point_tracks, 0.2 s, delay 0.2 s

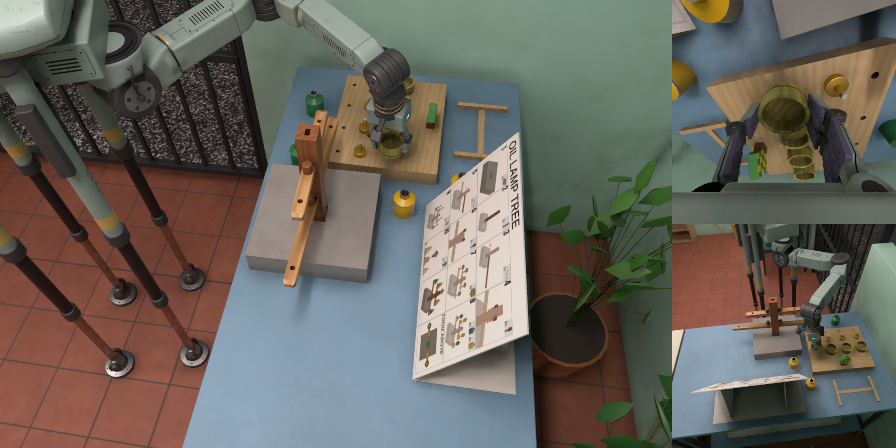R 129 -192 1278, 13 41 90, -91 -31 27, 58. Base. Camera 1033, -4 -58 -82
0: (388.2, 110.2, 1.170)
1: (406.0, 145.4, 1.267)
2: (374.8, 136.4, 1.289)
base: (0.000, 0.000, 0.000)

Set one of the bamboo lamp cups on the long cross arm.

0: (381.4, 109.8, 1.087)
1: (400.6, 147.3, 1.185)
2: (368.1, 137.9, 1.205)
